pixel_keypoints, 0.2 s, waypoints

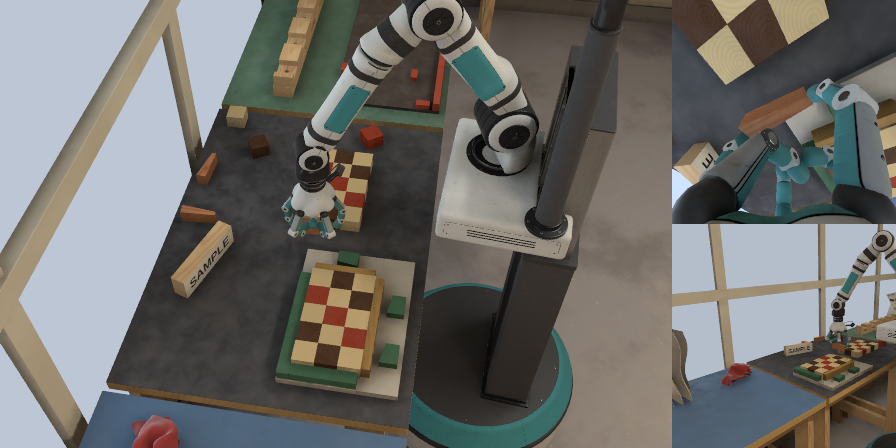R -52 8 1820, 0 66 75, -6 75 -66, 39, tips 0 28 100, 51 -15 148, 16 22 109, -16 22 109, -50 -15 148. Base. Camera 1467, -1 -66 -76

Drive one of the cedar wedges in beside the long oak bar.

R485467479490507478483530481t500500500i491501499m500500500r500500500l510501499 B500500500
